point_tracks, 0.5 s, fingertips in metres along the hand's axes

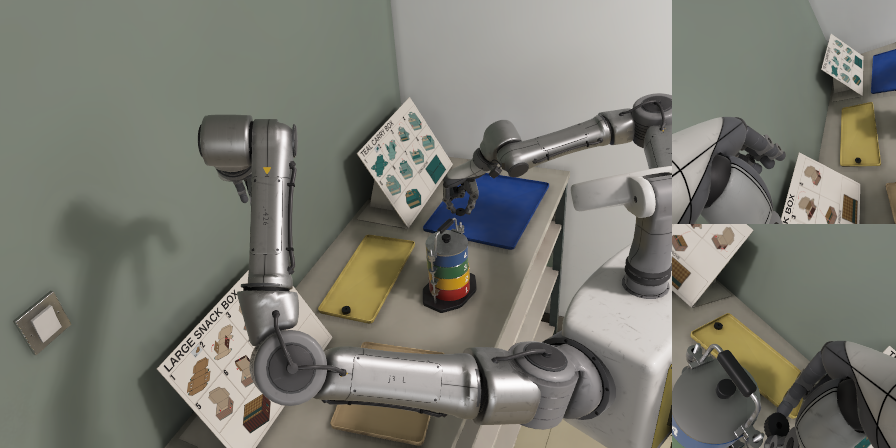R 333 -40 1657, 15 82 56, -93 -8 37, 10, tips 16 32 134, 17 69 135, 7 48 68, -11 46 61. L -137 -22 1135, 16 81 57, 19 54 -82, 104, tips 9 10 133, 25 -112 135, 6 -113 135, -11 -113 131. Base. Camera 1995, -15 -81 -56
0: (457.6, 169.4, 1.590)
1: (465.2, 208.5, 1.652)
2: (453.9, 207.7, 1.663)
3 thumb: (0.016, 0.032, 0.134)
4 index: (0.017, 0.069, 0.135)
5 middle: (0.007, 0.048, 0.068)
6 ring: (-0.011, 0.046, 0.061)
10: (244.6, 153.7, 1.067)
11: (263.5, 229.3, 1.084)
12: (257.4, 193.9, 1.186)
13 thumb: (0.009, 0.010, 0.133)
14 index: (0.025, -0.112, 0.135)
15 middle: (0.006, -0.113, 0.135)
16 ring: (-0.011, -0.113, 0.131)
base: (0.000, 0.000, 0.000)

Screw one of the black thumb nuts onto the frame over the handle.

0: (457.2, 170.7, 1.593)
1: (462.8, 209.6, 1.656)
2: (455.4, 209.0, 1.663)
3 thumb: (0.016, 0.040, 0.133)
4 index: (0.018, 0.062, 0.133)
10: (244.4, 153.9, 1.067)
11: (263.3, 229.4, 1.085)
12: (257.2, 193.9, 1.186)
